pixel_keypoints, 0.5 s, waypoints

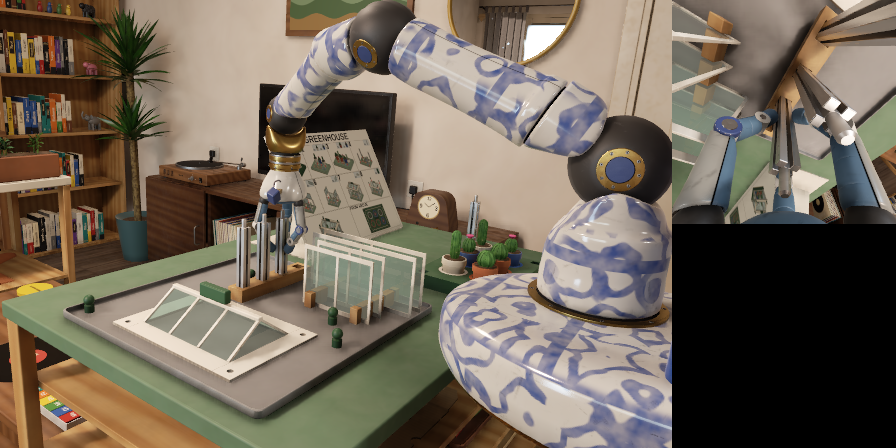R -106 40 1116, -6 97 25, -80 -20 56, 20, tips 0 -17 147, 16 9 146, -16 9 147. Base. Camera 410, 6 -97 -25

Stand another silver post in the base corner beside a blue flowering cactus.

R448404489450497494442494485t500510495i488494493m512493493 B500500500
